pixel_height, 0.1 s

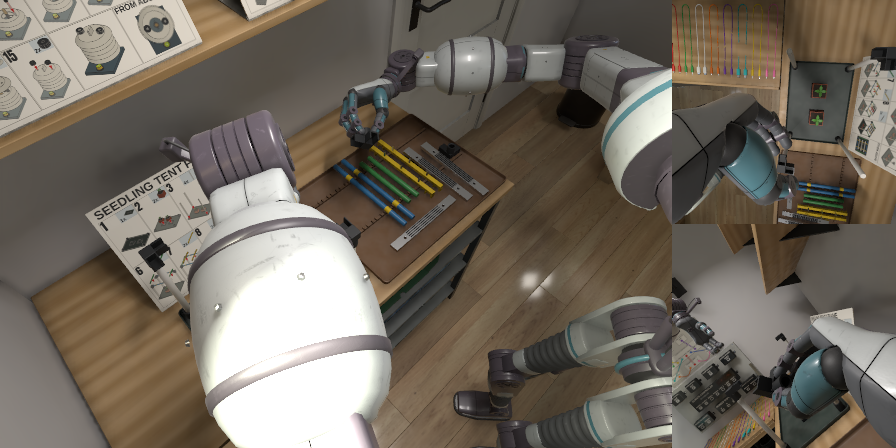R 64 712 753, 1 21 -98, -97 -22 -6, 13, tips 22 42 153, 34 77 155, 9 75 154. L -82 537 395, 18 60 78, 7 -80 60, 41, tips 21 -27 153, 34 -88 154, 9 -88 154. Base. Camera 1003, -1 82 57, 100 1 0

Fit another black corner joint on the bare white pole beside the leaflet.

R359138308481502499487t503535485i497481493m499484492 L306205465507485490501t500500500i500500500 B500500500
